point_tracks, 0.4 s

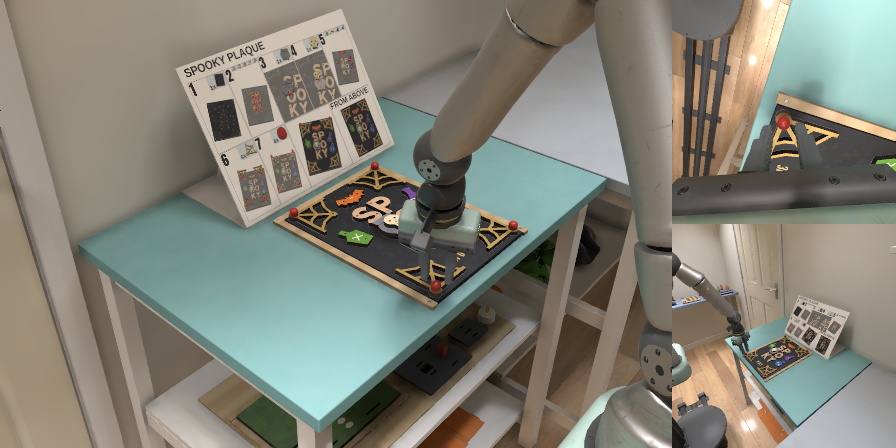R 155 75 1111, 6 74 67, -95 -16 27, 26. Base. Camera 1537, -1 -83 -56
0: (438.8, 213.2, 1.031)
1: (451.0, 274.6, 1.105)
2: (421.6, 269.3, 1.117)
base: (0.000, 0.000, 0.000)

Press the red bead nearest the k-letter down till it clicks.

0: (441.0, 206.9, 1.042)
1: (441.9, 273.6, 1.108)
2: (429.0, 271.2, 1.113)
